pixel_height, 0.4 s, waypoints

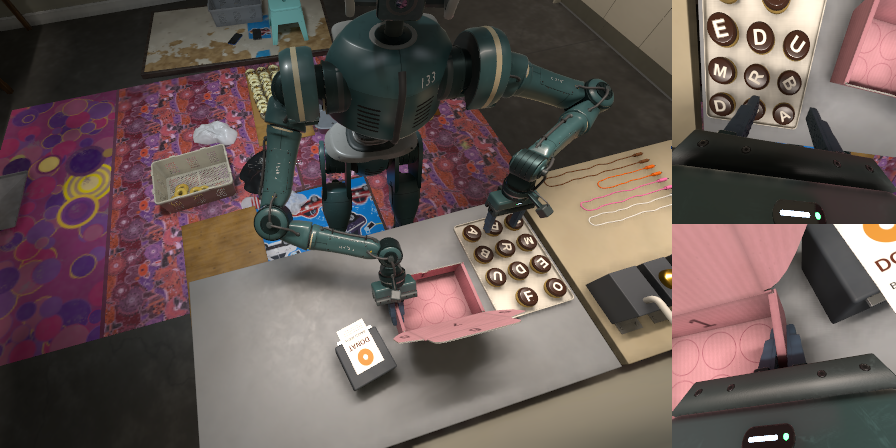R 150 913 196, 15 75 -64, -97 0 -23, 9. L 438 796 426, 6 97 -22, -97 1 -22, 66. Base. Camera 946, -2 88 48, 100 2 0

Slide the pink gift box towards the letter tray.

R397320025499499499517 L514249122521467516500 B500500500
